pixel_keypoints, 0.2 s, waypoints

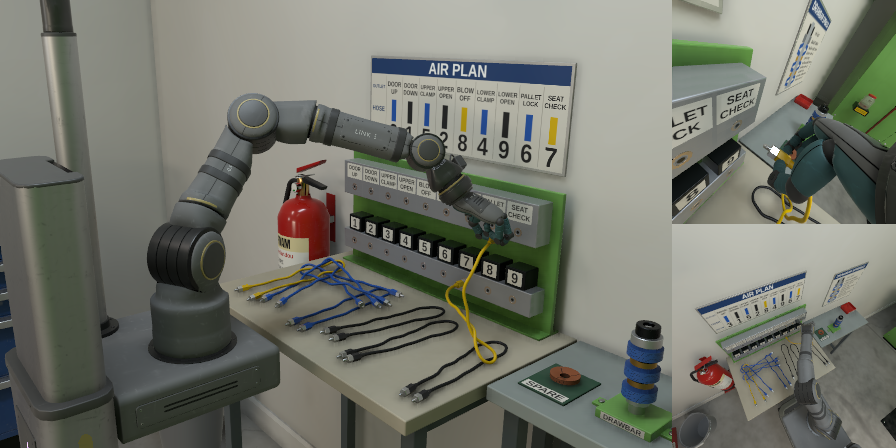R 294 38 1211, 27 81 53, 70 21 -68, 0, tips 16 30 89, 15 48 92, 5 37 52. Base. Camera 1426, 0 -96 -28

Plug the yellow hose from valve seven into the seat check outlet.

R651451520661529513668532515t503523483i506478481m500500500 B500500500
